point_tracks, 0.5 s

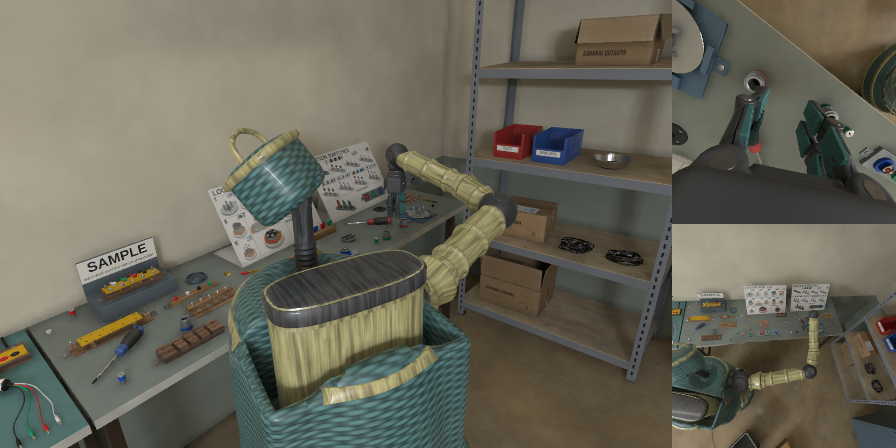R 242 -52 1757, 4 92 38, -45 36 -82, 48. Base. Camera 735, -6 -92 -39
0: (395.6, 181.4, 1.711)
1: (398.1, 207.3, 1.785)
2: (392.5, 212.9, 1.729)
base: (0.000, 0.000, 0.000)

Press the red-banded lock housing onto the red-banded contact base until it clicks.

0: (402.9, 182.7, 1.753)
1: (405.4, 207.8, 1.827)
2: (400.1, 213.5, 1.772)
